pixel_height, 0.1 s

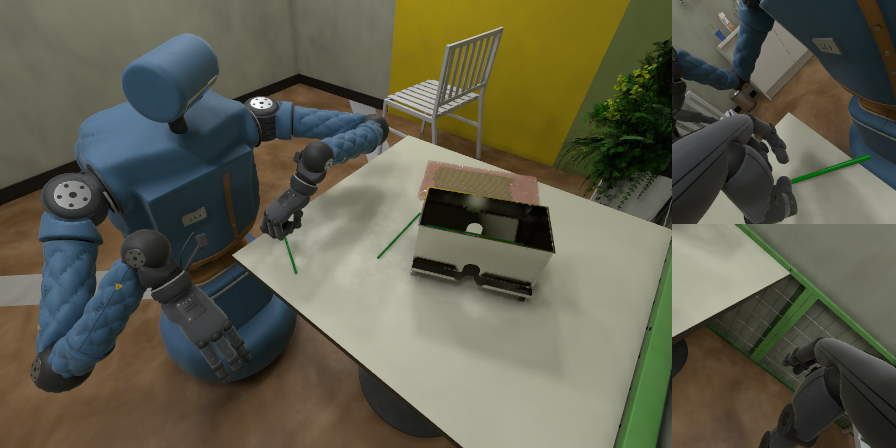R -234 592 320, 0 100 0, 74 0 -67, 96, tips 17 -13 122, 29 106 123, 6 107 125, -18 107 121. L -151 600 620, 0 100 0, 82 0 57, 6, tips 17 -30 107, 25 -62 109, 6 -44 75, -13 -40 66. Camera 631, -2 68 74, 100 3 0

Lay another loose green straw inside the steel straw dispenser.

R221341039 L284234027500500500499t500501500i500500500m500500500r500500500
